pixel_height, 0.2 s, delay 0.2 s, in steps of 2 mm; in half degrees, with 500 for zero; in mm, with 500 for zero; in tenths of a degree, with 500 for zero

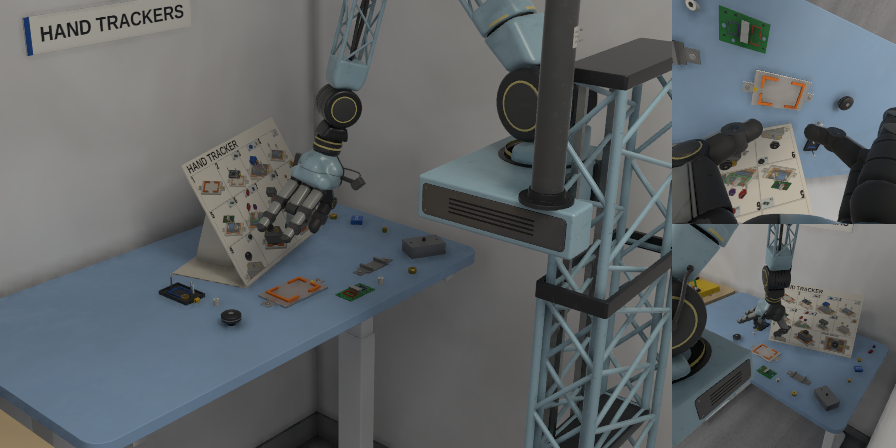R -69 797 1937, -26 96 -10, -48 -22 -85, 52, tips 0 -40 164, 30 125 157, 0 36 162, -30 125 157. Base. Camera 1791, 0 38 93, 100 0 0

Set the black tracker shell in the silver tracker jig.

R263243489490507505497t500498501i500499500m500500501r500499500
